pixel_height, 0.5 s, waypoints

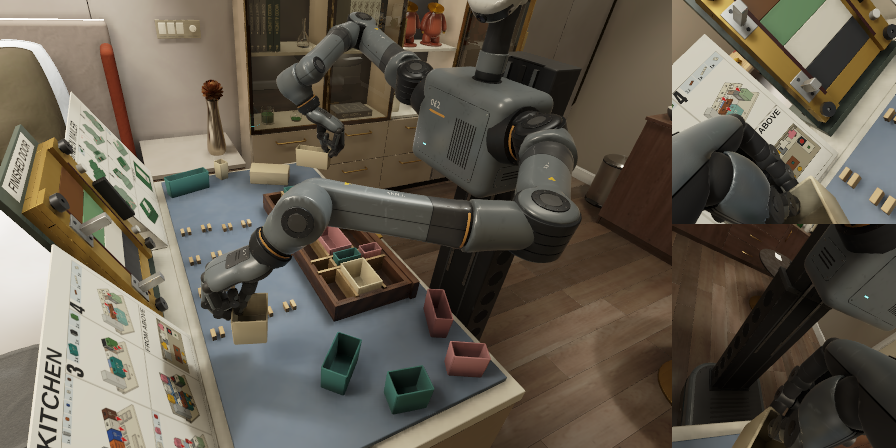R 16 492 1103, 2 100 0, 99 -2 -17, 0, tips 17 40 123, 24 55 124, 6 54 124, -13 42 57. L -133 493 466, -2 100 0, 99 2 13, 0, tips 17 -39 123, 24 -53 125, 6 -54 124, -14 -43 57. Base. Camera 632, 4 56 83, 100 -7 0

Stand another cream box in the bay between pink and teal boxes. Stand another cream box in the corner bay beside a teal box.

R329150140t502514495i499492497m500493497r500499500 L275235143500482499500t502485495i499510496m500507497r500500500 B500500500
